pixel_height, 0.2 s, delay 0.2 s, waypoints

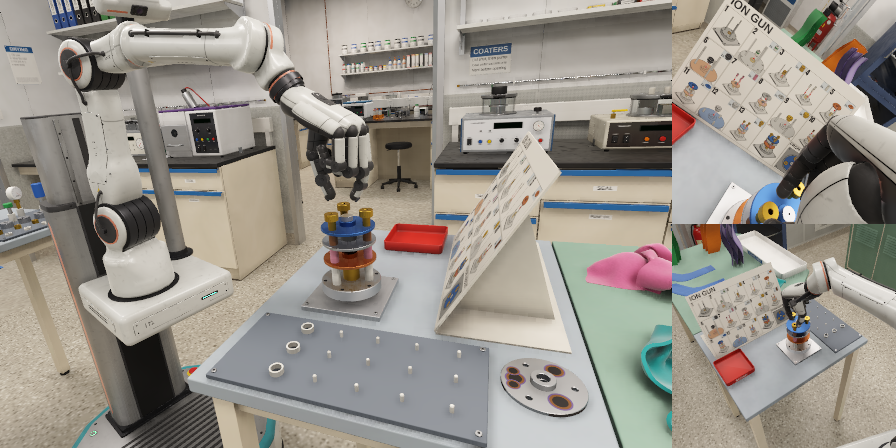R -1 178 699, 0 100 -1, 93 0 -36, 14, tips 21 42 176, 22 91 178, 9 62 105, -14 57 94, -30 57 83. Base. Camera 373, -2 33 94, 100 7 0

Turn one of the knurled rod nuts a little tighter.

R341188199501500500500t500500500i500501501m500499502r500500500l500500500 B501500500
